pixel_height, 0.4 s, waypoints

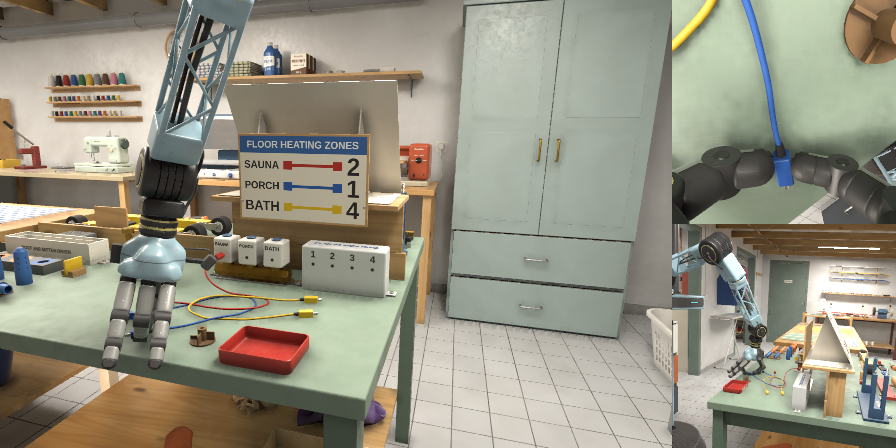R -329 329 664, -17 98 -9, 31 -3 -95, 10, tips 0 -19 158, 30 125 157, 0 15 161, -30 121 160. Camera 334, 0 20 98, 100 -1 0

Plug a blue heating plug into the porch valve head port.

R143324018500501500490t500517490i500490508m500474481r500491507
